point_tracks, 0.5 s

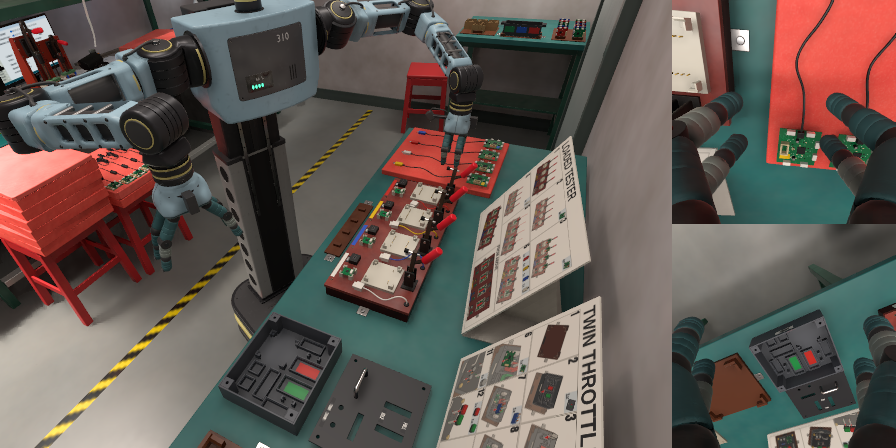R -241 29 688, 5 77 64, 78 -43 46, 112, tips 19 -66 131, 19 66 131, -19 66 131, -19 -66 131. L 342 -202 1156, 3 79 62, 38 -58 72, 59, tips 19 38 131, 19 -37 131, -19 -38 131, -19 38 131. Base. Camera 707, -5 -77 -64
0: (176.6, 182.7, 0.611)
1: (160.7, 257.4, 0.658)
2: (231.4, 223.6, 0.718)
3: (0.019, -0.066, 0.131)
4: (0.019, 0.066, 0.131)
5: (-0.019, 0.066, 0.131)
6: (-0.019, -0.066, 0.131)
10: (458.1, 115.3, 1.082)
11: (453.5, 148.3, 1.184)
12: (448.9, 160.5, 1.127)
13: (0.019, 0.038, 0.131)
14: (0.019, -0.037, 0.131)
15: (-0.019, -0.038, 0.131)
16: (-0.019, 0.038, 0.131)
base: (0.000, 0.000, 0.000)

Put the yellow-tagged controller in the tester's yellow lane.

0: (176.7, 182.6, 0.611)
1: (160.9, 257.4, 0.658)
2: (231.6, 223.6, 0.718)
10: (478.5, 127.1, 1.104)
11: (472.1, 159.0, 1.206)
12: (469.1, 171.2, 1.147)
14: (0.019, -0.038, 0.131)
